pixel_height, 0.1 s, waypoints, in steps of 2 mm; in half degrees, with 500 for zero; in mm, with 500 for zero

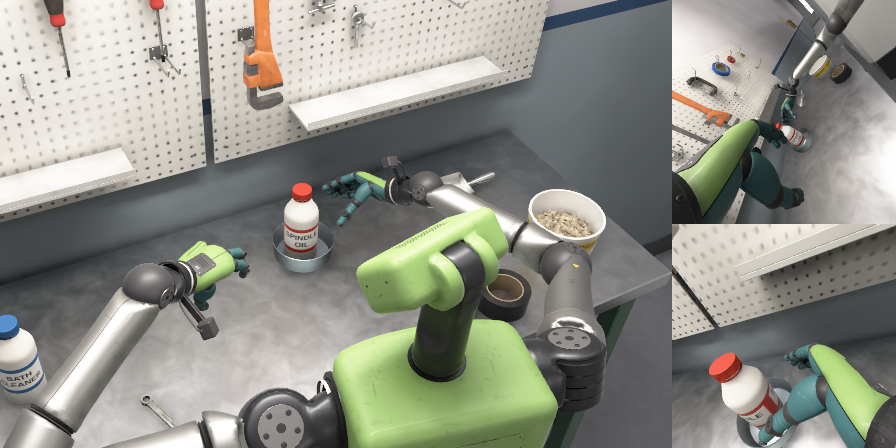R 59 1166 1355, -78 59 -21, -25 1 97, 96, tips 15 -12 123, 21 106 124, 4 106 125, -13 107 122, -28 103 103. L -142 1016 952, 3 91 42, -65 34 -68, 70, tips 15 -4 124, 23 -89 126, 6 -89 125, -10 -40 66, -21 -39 59. Camera 2199, 4 67 74, 100 -5 0

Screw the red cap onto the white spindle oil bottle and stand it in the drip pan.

R353194525505510479499t500500500i500502499m500500500l499502499 L221286592499500500501t500500500i500500500m500500500r500500500l499500499
